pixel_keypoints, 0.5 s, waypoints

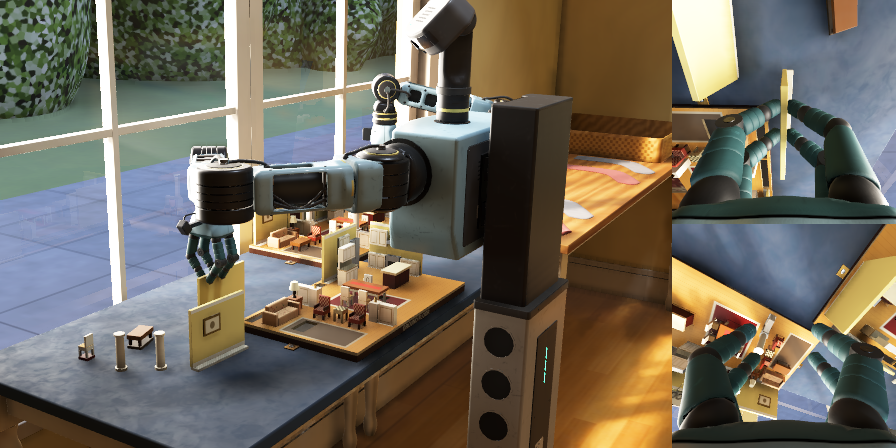R 117 -117 2195, -2 96 27, -4 26 -96, 57, tips 19 -36 131, 19 37 131, -19 36 131, -19 -36 131. L -244 98 1738, -1 96 27, -85 -15 50, 1, tips 19 8 130, 19 -9 131, -19 -9 131, -19 8 131. Base. Camera 671, 1 -96 -27

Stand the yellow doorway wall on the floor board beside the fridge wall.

R547357500545423502546433498t500500500i500500500m500500500r500500500 L397416511397502512399505511t500485492i500525485m500524486r500477487 B500500500
